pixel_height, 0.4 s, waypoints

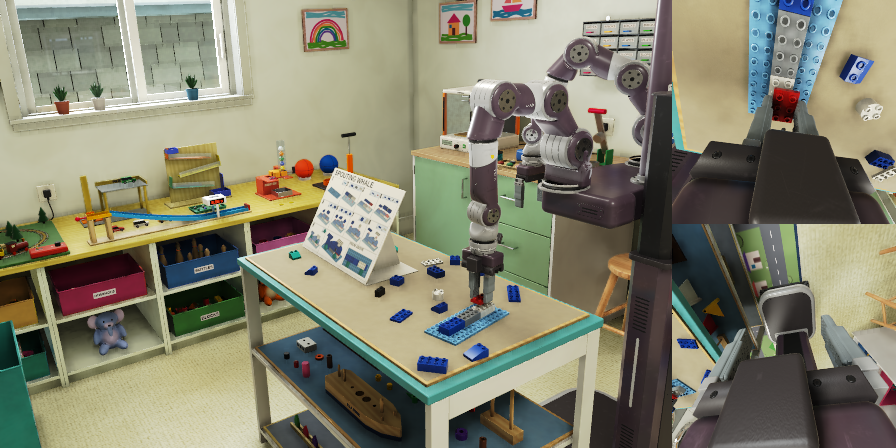R 613 566 1901, 0 100 0, 85 0 52, 94. L 341 668 1413, -1 100 0, -66 0 75, 31. Base. Camera 731, -2 31 95, 100 5 0

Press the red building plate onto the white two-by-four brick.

R529200165500500500500 L480295061500500500470
